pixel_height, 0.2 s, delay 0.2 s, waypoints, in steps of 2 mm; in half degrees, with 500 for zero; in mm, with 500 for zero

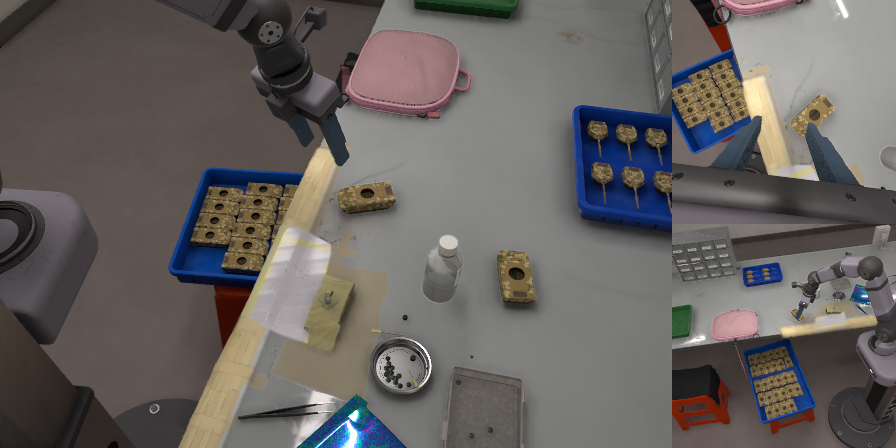R -29 614 692, 24 95 21, 75 -4 -66, 66. Camera 1506, -1 76 65, 100 1 0

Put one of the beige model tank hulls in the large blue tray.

R338171429503564502500
